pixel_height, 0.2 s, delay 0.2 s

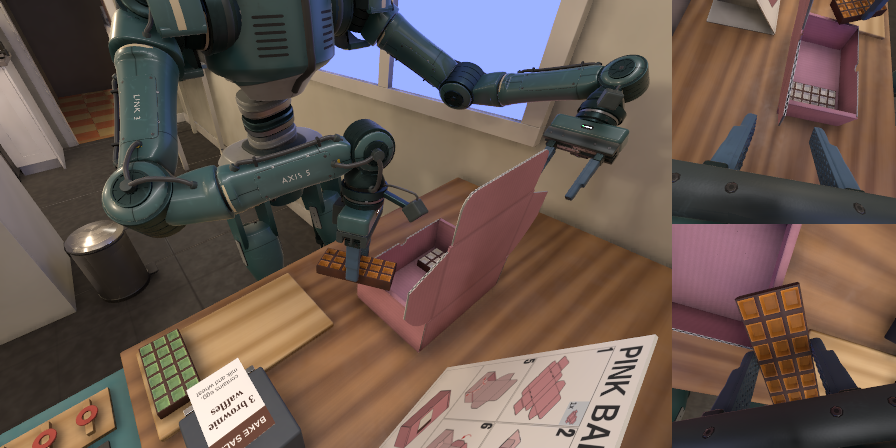R 27 386 398, -6 99 -8, -34 -10 -94, 56. L 388 304 503, -51 77 -39, -61 -1 79, 58. Base. Camera 514, -2 60 80, 100 3 0

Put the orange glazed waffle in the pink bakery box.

R409262126498556499499 L551184210500500500500 B500500500
